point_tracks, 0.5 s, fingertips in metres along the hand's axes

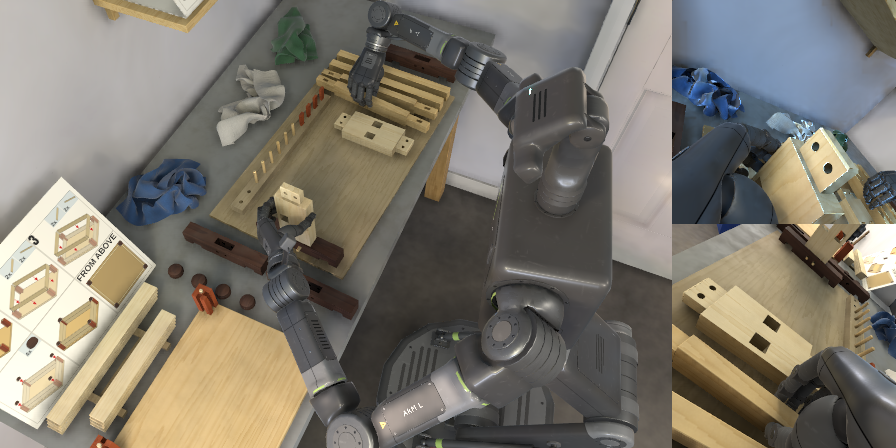R 96 -344 1641, 3 56 83, -49 73 -47, 15, tips 16 32 124, 21 62 126, 4 61 125, -13 61 121, -28 59 109. L -94 -32 1304, 47 -56 68, 87 39 -29, 74, tips 16 -3 124, 21 -92 126, 5 -92 125, -12 -92 122, -28 -90 109. Base. Camera 1223, -3 -55 -83
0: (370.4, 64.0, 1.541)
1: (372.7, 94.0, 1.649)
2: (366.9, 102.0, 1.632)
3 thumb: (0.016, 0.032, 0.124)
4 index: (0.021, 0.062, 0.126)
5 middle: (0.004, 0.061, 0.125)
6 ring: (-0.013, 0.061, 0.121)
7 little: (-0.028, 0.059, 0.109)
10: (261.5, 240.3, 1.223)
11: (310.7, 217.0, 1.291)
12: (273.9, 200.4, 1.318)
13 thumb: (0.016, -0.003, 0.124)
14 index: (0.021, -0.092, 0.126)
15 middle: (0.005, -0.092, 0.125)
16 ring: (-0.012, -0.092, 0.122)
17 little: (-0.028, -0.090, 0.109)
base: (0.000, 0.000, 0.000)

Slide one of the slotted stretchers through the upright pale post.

0: (375.8, 48.6, 1.489)
1: (376.5, 82.4, 1.593)
2: (372.8, 87.0, 1.584)
3 thumb: (0.016, 0.051, 0.117)
4 index: (0.020, 0.051, 0.122)
5 middle: (0.005, 0.056, 0.123)
6 ring: (-0.012, 0.058, 0.121)
10: (261.9, 241.3, 1.226)
11: (308.2, 216.9, 1.297)
12: (277.3, 203.0, 1.320)
13 thumb: (0.012, -0.035, 0.121)
14 index: (0.020, -0.073, 0.125)
15 middle: (0.004, -0.082, 0.124)
16 ring: (-0.012, -0.088, 0.122)
